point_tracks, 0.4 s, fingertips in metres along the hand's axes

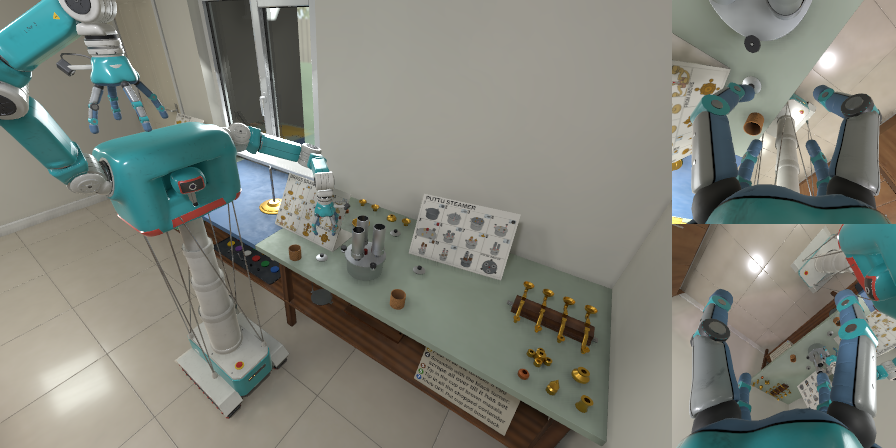R -451 -228 683, 0 83 55, 61 -44 66, 126, tips 0 -73 123, 72 0 123, 0 72 123, -72 0 123. L -43 17 1287, 1 84 55, 66 41 -64, 84, tips 0 48 123, 49 0 123, 0 -48 123, -49 0 123. Base. Camera 970, 0 -84 -55
0: (108.4, 58.0, 0.616)
1: (93.1, 127.2, 0.635)
2: (162.9, 112.7, 0.731)
3 thumb: (0.000, -0.073, 0.123)
4 index: (0.072, 0.000, 0.123)
5 middle: (0.000, 0.072, 0.123)
6 ring: (-0.072, 0.000, 0.123)
10: (323.9, 201.9, 1.221)
11: (332.8, 232.5, 1.254)
12: (317.0, 222.1, 1.320)
13 thumb: (0.000, 0.048, 0.123)
14 index: (0.049, 0.000, 0.123)
15 middle: (0.000, -0.048, 0.123)
16 ring: (-0.049, 0.000, 0.123)
base: (0.000, 0.000, 0.000)

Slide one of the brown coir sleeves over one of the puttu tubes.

0: (108.4, 58.0, 0.617)
1: (93.1, 127.1, 0.635)
2: (163.0, 112.8, 0.731)
10: (304.6, 209.3, 1.294)
11: (313.4, 238.1, 1.327)
12: (299.2, 227.9, 1.392)
14 index: (0.049, 0.000, 0.124)
